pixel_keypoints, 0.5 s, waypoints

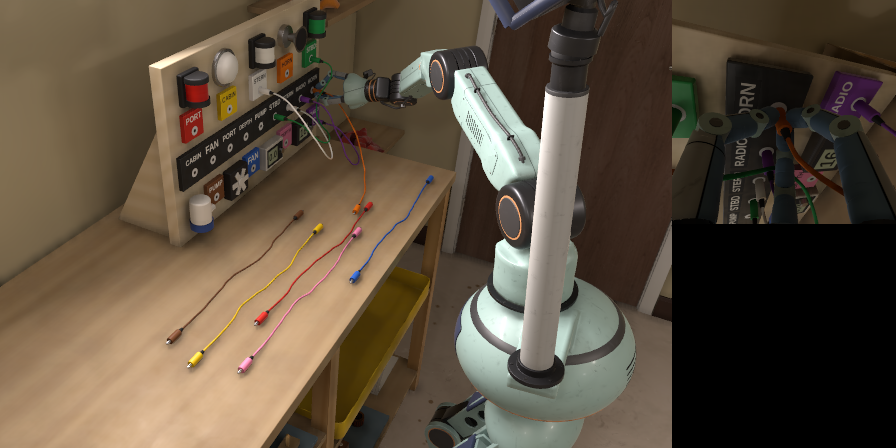R -45 -367 1816, -89 -7 46, 5 97 23, 7, tips 0 -14 144, 9 5 144, -9 7 143. Base. Camera 877, 4 -83 -56

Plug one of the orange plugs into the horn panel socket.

R517301502478288501478316504t500529480i466480467m534479467 B500500500
